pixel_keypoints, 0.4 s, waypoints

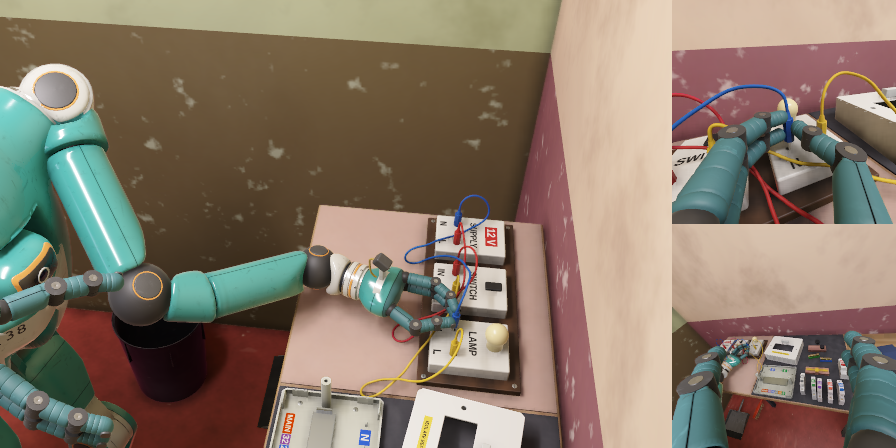R -209 114 681, 93 15 34, 10 79 -60, 126, tips 0 -75 146, 12 74 147, -12 74 147. L 180 141 1211, 91 29 -31, -42 71 -56, 4, tips 0 16 145, 12 -4 146, -12 -5 147. Base. Camera 998, 0 -73 -68

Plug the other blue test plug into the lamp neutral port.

R131671501274587501261807501 L542608511608653515612638512t500480491i500516492m500517491 B500500500
